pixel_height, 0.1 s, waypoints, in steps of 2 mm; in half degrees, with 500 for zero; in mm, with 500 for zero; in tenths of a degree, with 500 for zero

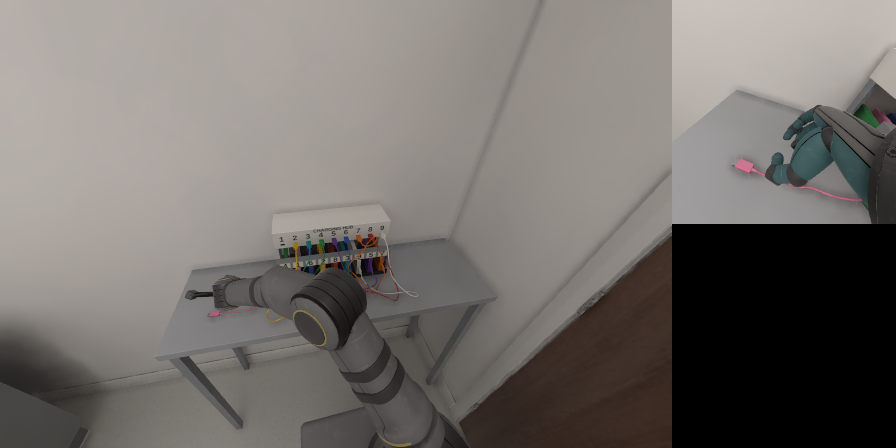R -353 591 430, -50 87 0, -2 0 100, 13, tips 14 21 90, 14 57 91, 6 36 62. Base. Camera 1542, 0 59 81, 100 0 0

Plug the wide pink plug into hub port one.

R222302460500493501501t500500500i500501500m500500500 B500500500
